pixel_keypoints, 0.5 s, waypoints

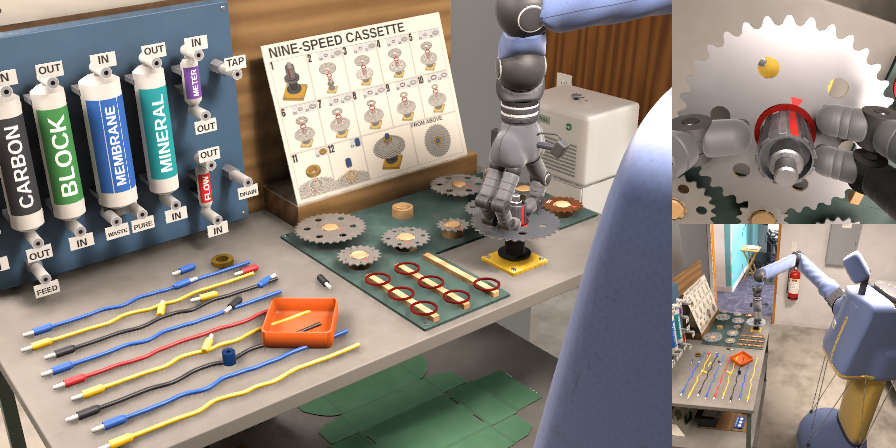R 304 -6 1497, 6 91 40, -69 33 -65, 40, tips 0 -32 159, 15 30 160, -15 30 159. Camera 1521, -5 -91 -41

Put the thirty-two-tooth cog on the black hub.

R675350486692438499653469474t500469518i500533519m500533519
